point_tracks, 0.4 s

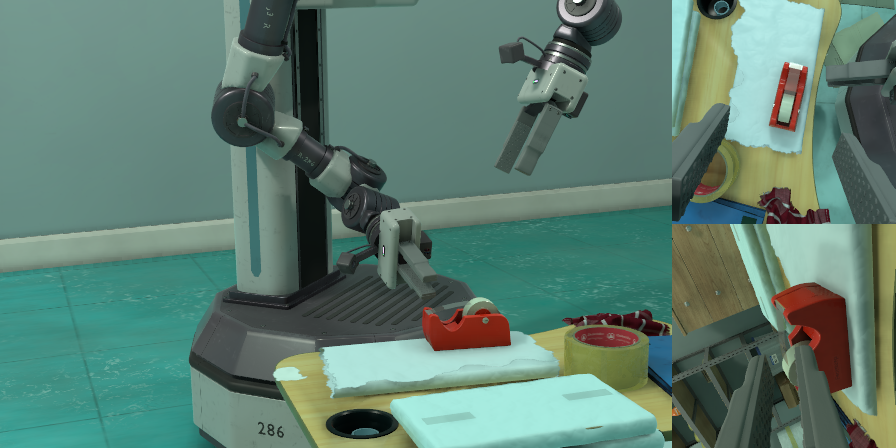R 132 90 1390, 34 48 -81, -2 87 50, 17. L 236 -77 1327, -44 90 1, -14 -8 99, 77. Camera 737, -3 -98 -21
0: (396.1, 245.1, 1.488)
1: (430.7, 276.4, 1.381)
2: (428.8, 298.9, 1.400)
10: (552.8, 84.0, 1.326)
11: (501.7, 164.4, 1.375)
12: (524.8, 166.2, 1.279)

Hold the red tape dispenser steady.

0: (395.9, 244.8, 1.488)
1: (430.6, 275.7, 1.381)
2: (428.8, 298.3, 1.399)
10: (552.2, 113.4, 1.334)
11: (501.4, 192.3, 1.383)
12: (524.4, 196.2, 1.287)
